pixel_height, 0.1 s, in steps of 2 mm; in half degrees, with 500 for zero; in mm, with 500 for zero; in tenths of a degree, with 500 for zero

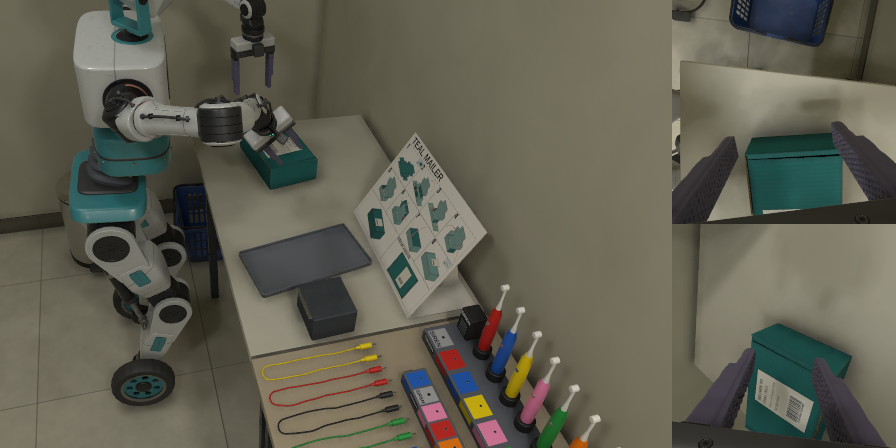R -40 1034 1496, 35 80 48, -73 56 -39, 60. L -173 1016 1818, 0 100 0, 84 0 54, 100. Base. Camera 1997, 6 65 76, 100 -9 0

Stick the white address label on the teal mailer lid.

done
